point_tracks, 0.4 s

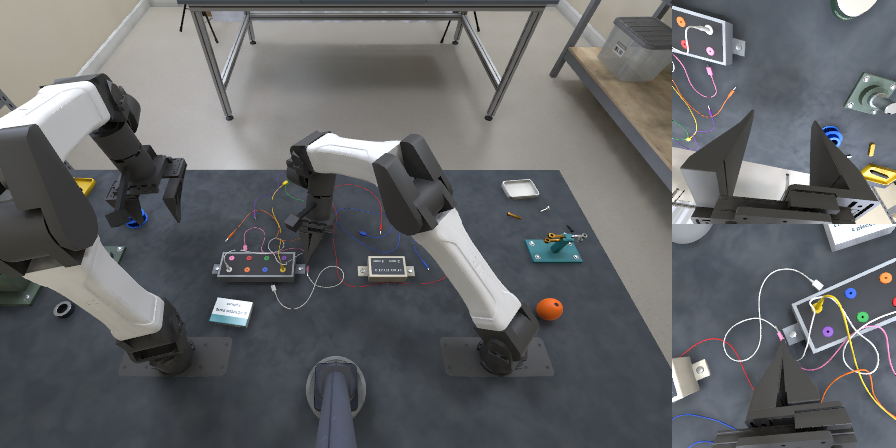R -62 81 702, -14 93 34, -97 -19 12, 0. L -360 -11 648, 5 58 81, -100 6 2, 75. Head 0 54. Camera 635, 0 -58 -81
0: (313.2, 208.1, 0.660)
1: (311.2, 260.7, 0.700)
2: (302.5, 258.8, 0.703)
10: (122.6, 176.4, 0.551)
11: (134.2, 219.2, 0.649)
12: (180.6, 216.3, 0.648)
head: (0.001, 0.951)

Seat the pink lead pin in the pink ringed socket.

0: (313.1, 207.6, 0.659)
1: (314.7, 261.1, 0.698)
2: (298.9, 257.7, 0.703)
10: (122.7, 176.3, 0.551)
11: (134.3, 219.1, 0.649)
12: (180.6, 216.3, 0.648)
head: (0.002, 0.951)
